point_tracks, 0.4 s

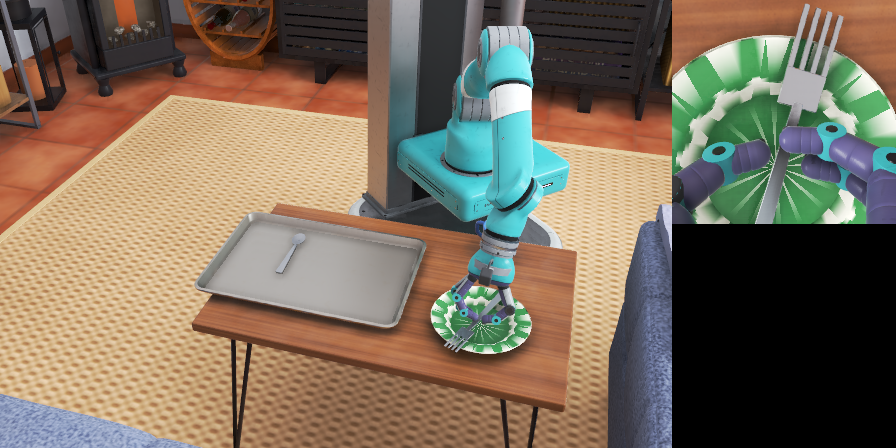R 236 163 1186, -21 94 26, -93 -28 24, 10, tips 0 -14 109, 10 5 108, -10 15 109. Camera 1268, -2 -82 -57
0: (494.8, 253.6, 1.154)
1: (484.0, 322.6, 1.182)
2: (466.6, 317.0, 1.189)
3: (0.000, -0.014, 0.109)
4: (0.010, 0.005, 0.108)
5: (-0.010, 0.015, 0.109)

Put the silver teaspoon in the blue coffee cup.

0: (480.6, 212.4, 1.135)
1: (476.8, 286.4, 1.151)
2: (450.5, 279.8, 1.160)
3: (0.000, -0.020, 0.108)
4: (0.010, 0.018, 0.109)
5: (-0.010, 0.019, 0.109)
